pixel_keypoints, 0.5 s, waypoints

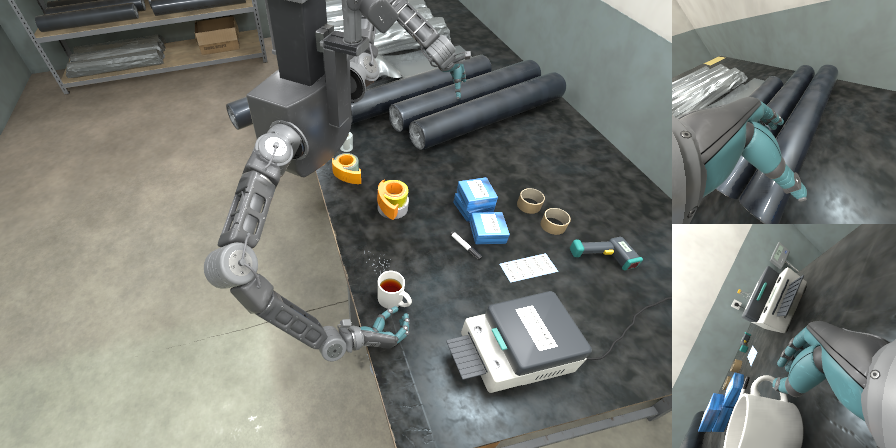R 183 260 1217, 58 -59 56, 78 59 -19, 19, tips 15 30 125, 21 64 125, 4 64 125, -13 64 122. L 461 -506 1566, 36 70 61, -32 71 -63, 96, tips 15 12 123, 21 -106 124, 4 -106 125, -13 -107 122. Base. Camera 1914, -5 -66 -75

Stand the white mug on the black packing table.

R541683443552618450578649442t500476500i500524500m500524500r500524500 L616249500 B500500500
